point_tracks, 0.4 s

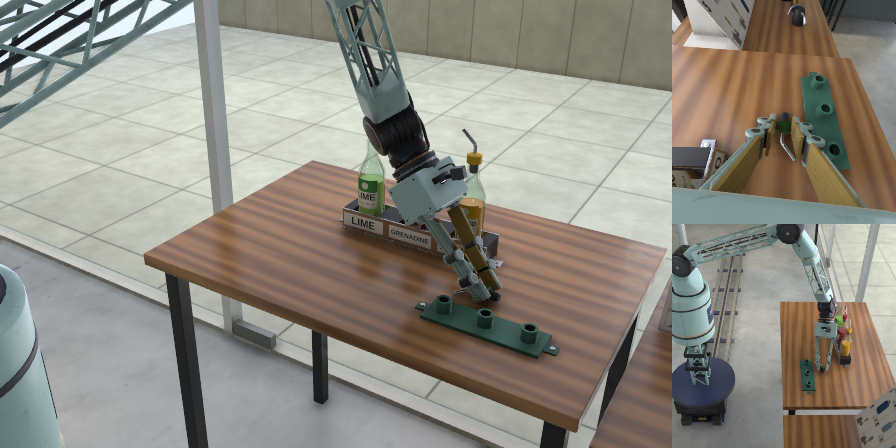R 273 111 1341, 50 87 -2, -65 35 -67, 29. Base. Camera 747, -1 -89 -46
0: (449.5, 226.9, 1.343)
1: (488.4, 277.5, 1.357)
2: (474.9, 288.3, 1.324)
base: (0.000, 0.000, 0.000)

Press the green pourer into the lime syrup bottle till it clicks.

0: (449.6, 223.2, 1.340)
1: (487.5, 274.9, 1.351)
2: (476.4, 283.7, 1.324)
